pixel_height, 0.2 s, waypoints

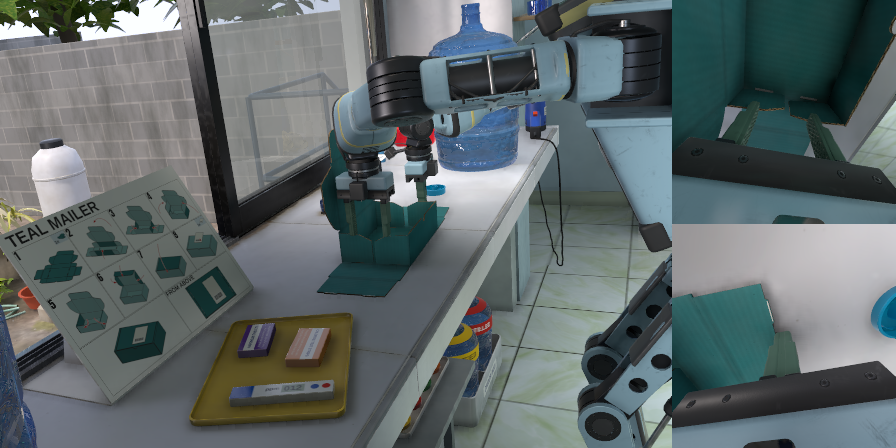R 173 507 1642, 1 100 3, 38 -3 92, 0. L 20 444 1284, 0 100 -1, 91 -1 -42, 64. Base. Camera 524, -4 31 95, 99 11 0

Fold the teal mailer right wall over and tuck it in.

R420195036499500501501 L369233072500500499501
